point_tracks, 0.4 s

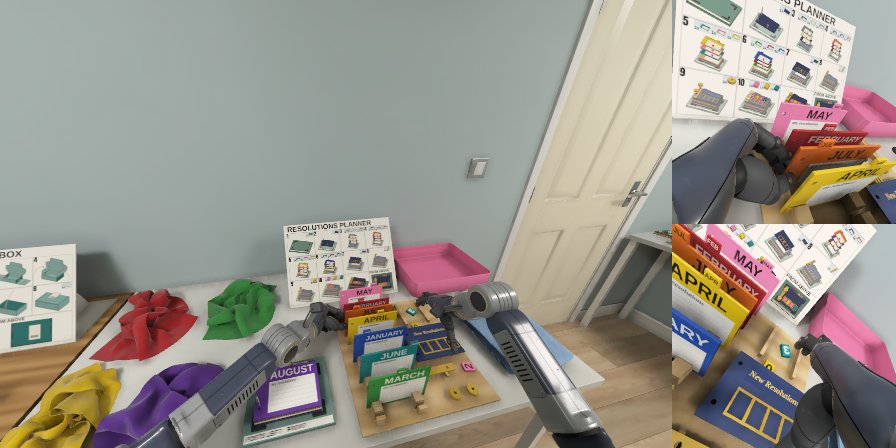R 285 301 648, 0 91 41, -21 -40 89, 96, tips 15 -36 106, 21 130 107, 4 130 108, -12 131 105, -30 123 86. L 28 301 676, 81 44 39, 22 40 -89, 0, tips 15 -39 124, 24 -53 125, 6 -53 125, -10 -40 63, -21 -39 57. Base. Head -12 24. Camera 615, 0 -91 -41
0: (441.6, 294.4, 0.599)
1: (446.5, 344.5, 0.597)
2: (422.3, 311.7, 0.700)
3: (0.015, -0.036, 0.106)
4: (0.021, 0.130, 0.107)
5: (0.004, 0.130, 0.108)
6: (-0.012, 0.131, 0.105)
7: (-0.030, 0.123, 0.086)
10: (310.5, 311.3, 0.629)
11: (345.2, 325.2, 0.668)
12: (343.5, 319.9, 0.685)
13: (0.015, -0.039, 0.124)
14: (0.024, -0.053, 0.125)
15: (0.006, -0.053, 0.125)
16: (-0.010, -0.040, 0.063)
17: (-0.021, -0.039, 0.057)
base: (0.000, 0.000, 0.000)
head: (-0.210, 0.420)

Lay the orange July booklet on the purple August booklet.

0: (441.7, 294.4, 0.599)
1: (446.6, 344.5, 0.597)
2: (422.4, 311.7, 0.700)
3: (0.015, -0.037, 0.106)
7: (-0.030, 0.125, 0.083)
10: (306.8, 308.9, 0.624)
11: (342.0, 323.1, 0.662)
12: (340.4, 317.8, 0.679)
13: (0.017, -0.057, 0.118)
14: (0.022, -0.044, 0.123)
15: (0.005, -0.047, 0.122)
16: (-0.009, -0.040, 0.058)
17: (-0.021, -0.040, 0.053)
head: (-0.210, 0.418)
